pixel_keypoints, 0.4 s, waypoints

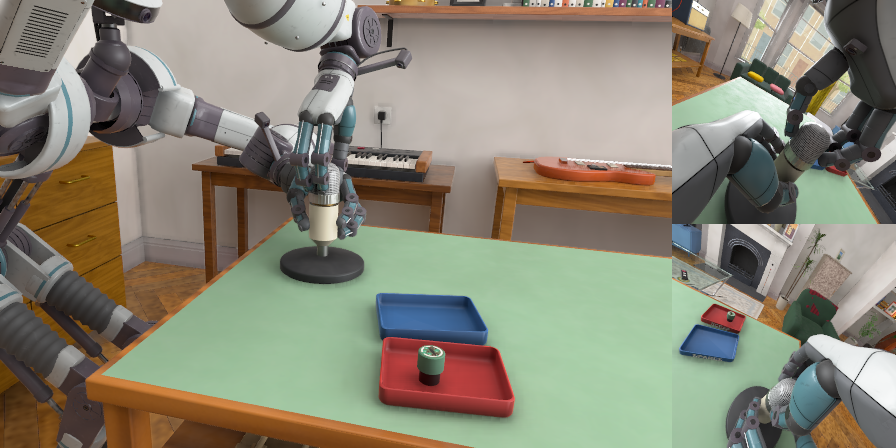R -14 -73 827, -2 96 28, -44 24 -86, 39, tips 23 28 153, 30 87 154, 6 88 155. L -19 -3 854, 1 68 -74, -100 -2 -3, 39, tips 23 -27 153, 31 -86 154, 6 -87 154. Camera 323, 3 -96 -29

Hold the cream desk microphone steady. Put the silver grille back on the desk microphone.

R490314503497424507479434502t500499500i500501500m500502500 L488433502473500503500502503t499463488i499523493m500513496
